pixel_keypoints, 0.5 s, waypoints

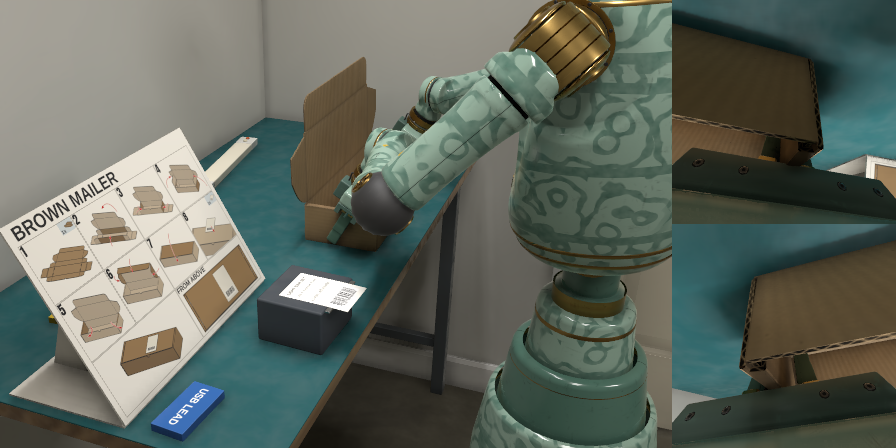R 129 -136 1819, -47 70 54, -35 42 -84, 23. L 0 20 1499, -46 72 52, -35 39 -85, 9. Base. Camera 688, 1 -90 -43

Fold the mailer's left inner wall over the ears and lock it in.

R585292481561348484555361478 L529417488493495481503480493 B500500500
